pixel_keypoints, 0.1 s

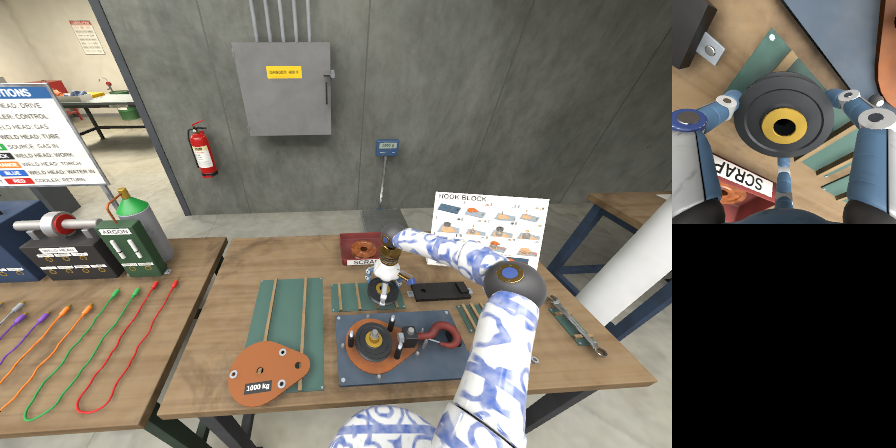R 169 235 881, -1 80 60, -96 17 -24, 101, tips 0 -58 147, 51 28 147, -52 30 147. Base. Camera 742, 0 -80 -60

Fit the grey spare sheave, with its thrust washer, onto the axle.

R552550471561581472533592476t500536494i452474485m548474486 B500500500
